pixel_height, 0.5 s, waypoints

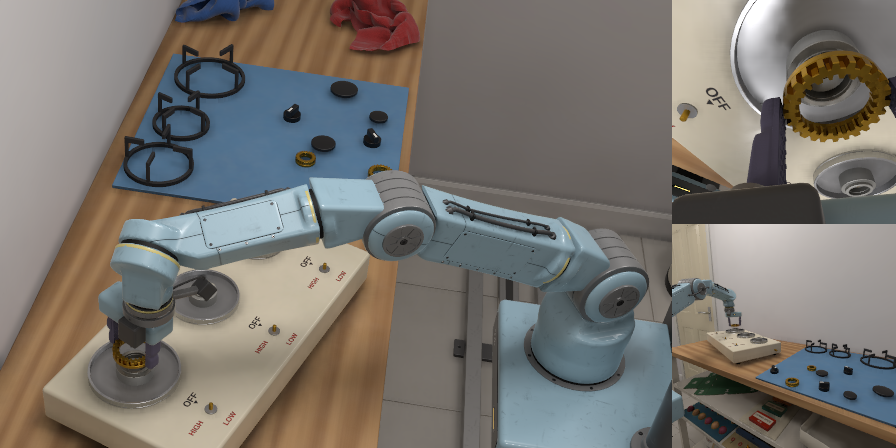R -156 1121 1030, -2 100 0, -80 -1 60, 59. Base. Camera 1252, 6 64 77, 100 -9 0

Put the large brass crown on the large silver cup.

R148366110501500500495 B500500500
